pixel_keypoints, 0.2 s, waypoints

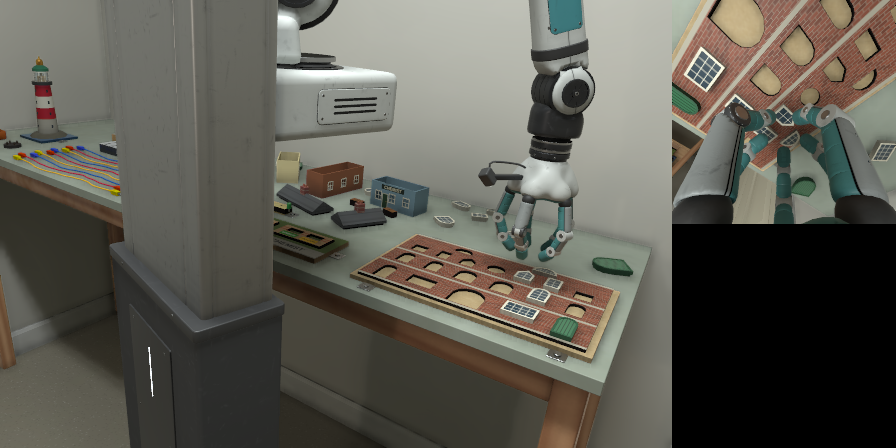R 321 36 873, -6 94 35, 68 -22 70, 42, tips 0 -29 147, 28 -9 147, 17 24 147, -17 23 147, -27 -9 147. Base. Camera 1244, 6 -94 -35

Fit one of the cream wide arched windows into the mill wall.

R708428498685540496701525501t500500500i500500500m500500500r499501500l500500500 B497509500
